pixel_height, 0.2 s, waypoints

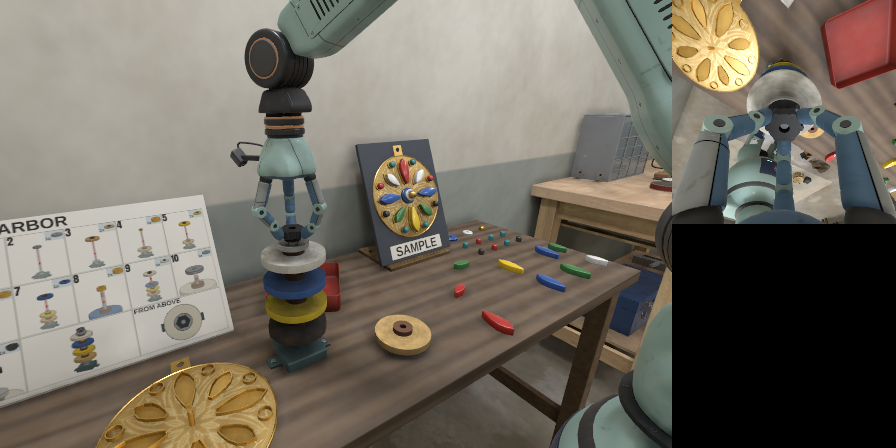R -77 187 516, 0 100 0, 78 0 63, 31, tips 0 -22 145, 20 12 145, -21 12 145. Base. Camera 440, 0 33 94, 100 1 0

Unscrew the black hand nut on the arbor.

R290227255500443500485t500529483i466479473m535479473 B500500500
